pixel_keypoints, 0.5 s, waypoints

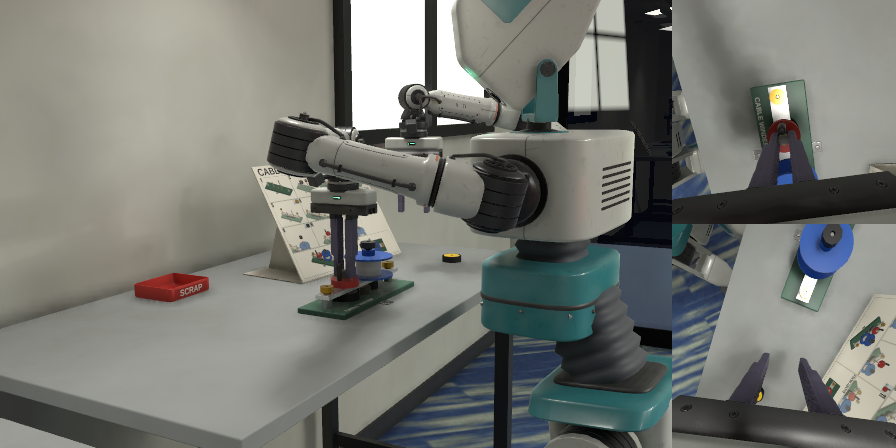R 186 -40 1759, 2 99 15, -95 -3 31, 50. L 18 95 1493, 2 99 15, -86 -6 51, 16. Base. Camera 394, -2 -99 -15

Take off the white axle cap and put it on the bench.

R576398500582476487572471512 L498442487494530485502531491 B500500500
